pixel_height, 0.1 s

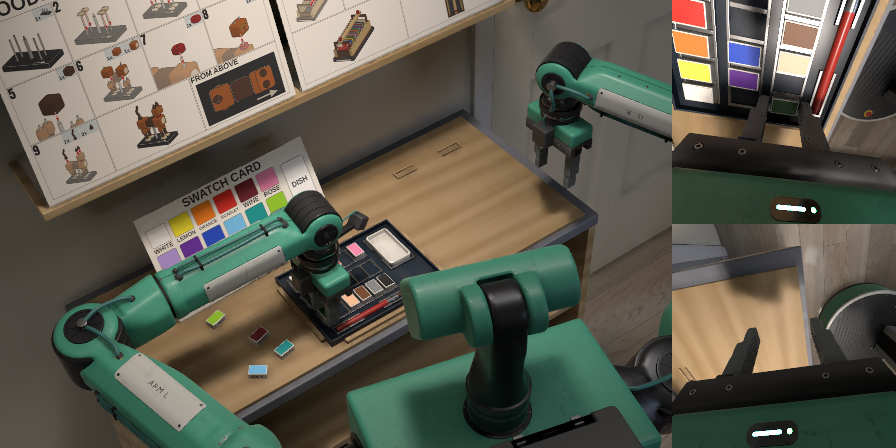R 280 1211 1350, 0 100 -1, 55 -1 -84, 60. L -123 1300 1136, 0 100 0, 55 0 -84, 35. Base. Camera 1331, -6 70 72, 100 8 0

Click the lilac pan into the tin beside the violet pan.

R554169120 L324305042500500500500 B500500500
